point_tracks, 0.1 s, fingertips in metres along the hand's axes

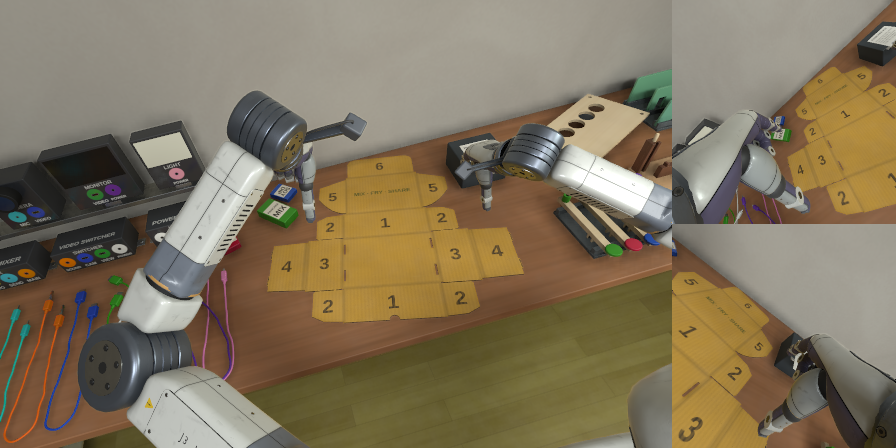R 296 -86 839, 12 55 83, -21 -80 56, 72, tips 15 -12 123, 15 105 124, 6 44 75, -10 40 66, -22 39 60. L -46 -57 673, 14 67 73, 8 73 -68, 71, tips 15 12 123, 15 -104 124, 6 -44 75, -10 -40 67, -21 -39 60. Base. Camera 736, -14 -67 -73
0: (484.9, 142.5, 0.740)
1: (483.1, 199.4, 0.813)
2: (465.3, 167.2, 0.865)
3 thumb: (0.015, -0.012, 0.123)
4 index: (0.015, 0.105, 0.124)
5 middle: (0.006, 0.044, 0.075)
6 ring: (-0.010, 0.040, 0.066)
7 little: (-0.022, 0.039, 0.060)
10: (292.7, 130.6, 0.585)
11: (308.8, 208.3, 0.642)
12: (307.1, 172.4, 0.704)
13 thumb: (0.015, 0.012, 0.123)
14 index: (0.015, -0.104, 0.124)
15 middle: (0.006, -0.044, 0.075)
16 ring: (-0.010, -0.040, 0.067)
17 little: (-0.021, -0.039, 0.060)
base: (0.000, 0.000, 0.000)

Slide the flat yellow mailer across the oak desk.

0: (491.1, 146.6, 0.749)
1: (487.4, 207.8, 0.806)
2: (472.9, 178.5, 0.868)
4 index: (0.015, 0.106, 0.124)
7 little: (-0.021, 0.039, 0.060)
10: (292.8, 130.6, 0.585)
11: (308.8, 208.3, 0.642)
12: (307.1, 172.5, 0.704)
14 index: (0.015, -0.105, 0.124)
